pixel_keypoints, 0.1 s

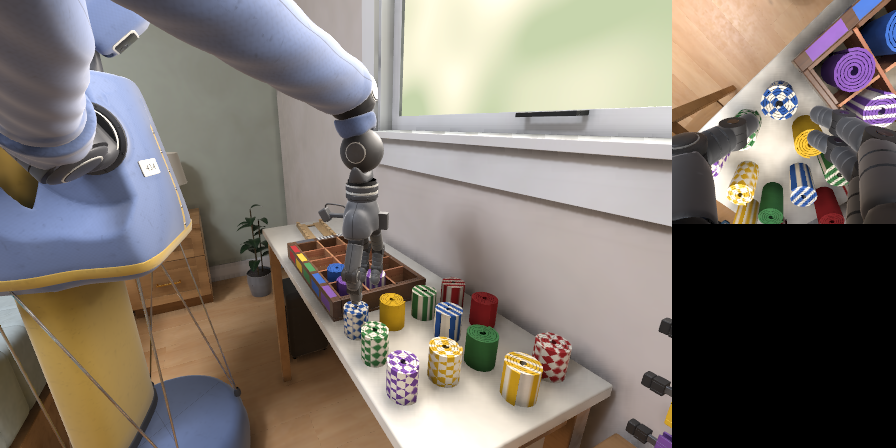R 54 120 649, 3 95 32, 38 -31 87, 56, tips 0 -40 177, 15 38 178, -15 39 178. Base. Camera 434, -3 -95 -31

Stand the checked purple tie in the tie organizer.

R535516425529622419541590435t500501500i500500500m500500500 B500500500
